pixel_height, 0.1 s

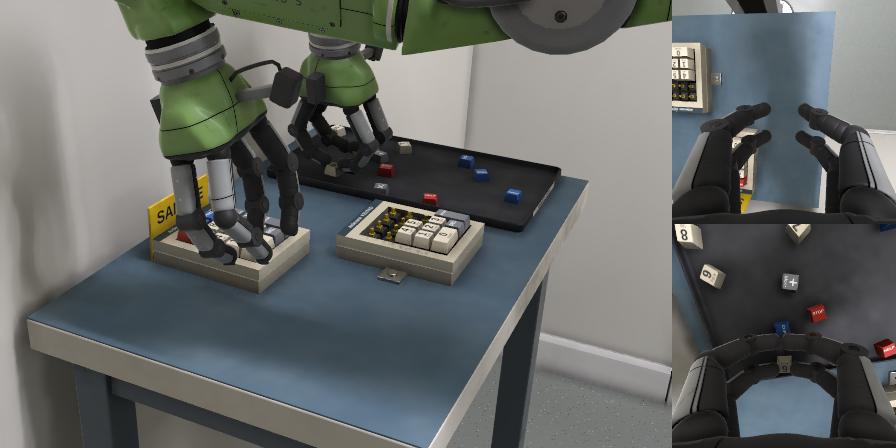R 19 429 1041, 9 99 12, 82 0 -57, 0, tips 18 -10 128, 18 5 127, -18 14 131, -18 -13 131. L -60 351 685, 32 95 -4, -42 11 -90, 30, tips 18 23 146, 18 -23 147, -18 -23 147, -18 23 147. Base. Camera 452, 1 44 90, 100 -2 0

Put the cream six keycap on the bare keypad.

R354153045500522500500t500500500i500499500m500492495r500509495 L256234101500500500499t500500500i500500500m500500500r500500500 B500500500
